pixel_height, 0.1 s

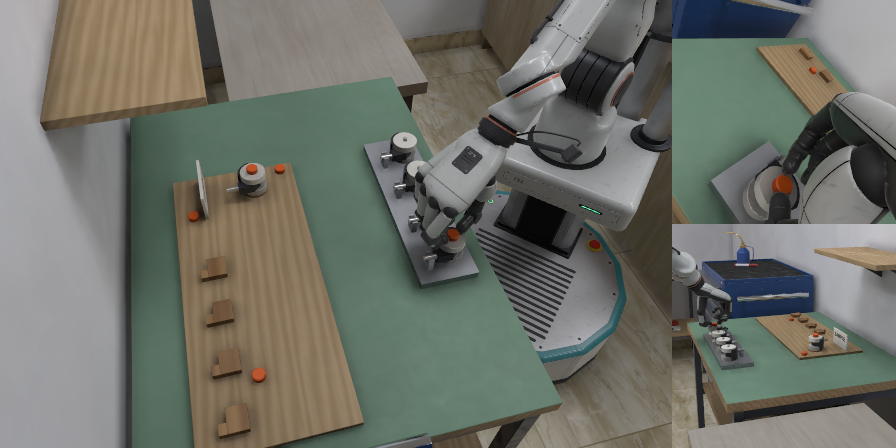R 198 767 612, -4 100 -2, -79 -5 -61, 12, tips 24 43 154, 25 89 156, 9 62 104, -14 57 93, -30 55 84. Base. Camera 827, -1 77 64, 100 1 0

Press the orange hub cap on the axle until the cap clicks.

R449237059500501500494t500503500i501495500m500500501r500499501l500500501
